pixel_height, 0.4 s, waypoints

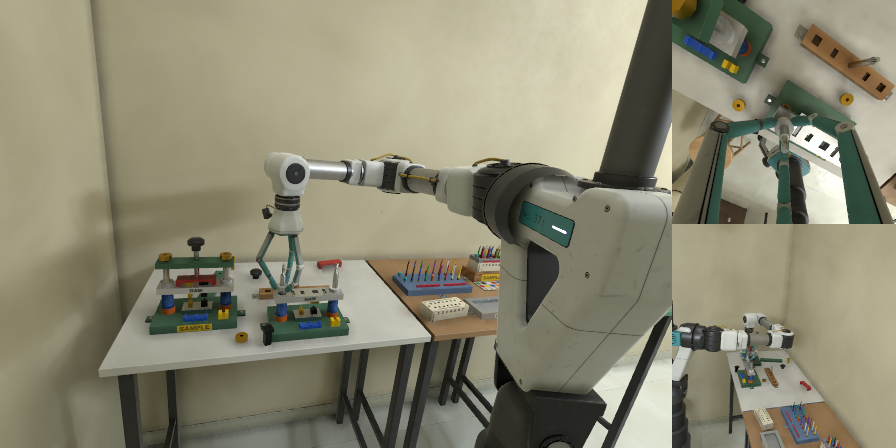R -97 393 744, 0 100 0, 95 0 30, 23, tips 0 -18 199, 17 9 199, -15 9 199. Base. Camera 515, 3 28 96, 100 -10 0

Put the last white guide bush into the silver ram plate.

R281285118499500501486t500514495i484489494m515488494 B500500500
